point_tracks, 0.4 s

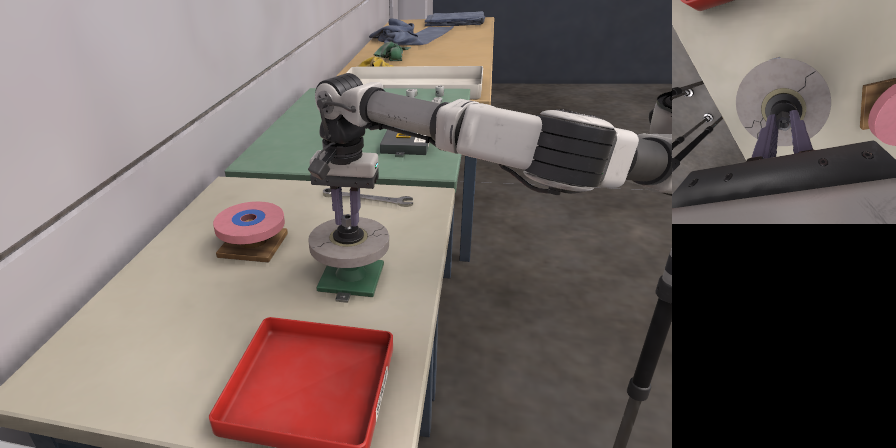R 20 -12 968, 6 86 50, -96 -8 25, 18. Base. Camera 1467, -7 -87 -50
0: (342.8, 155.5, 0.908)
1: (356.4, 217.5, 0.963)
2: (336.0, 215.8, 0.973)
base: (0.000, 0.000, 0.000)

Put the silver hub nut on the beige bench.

0: (343.0, 153.3, 0.907)
1: (351.7, 215.2, 0.964)
2: (340.8, 214.3, 0.969)
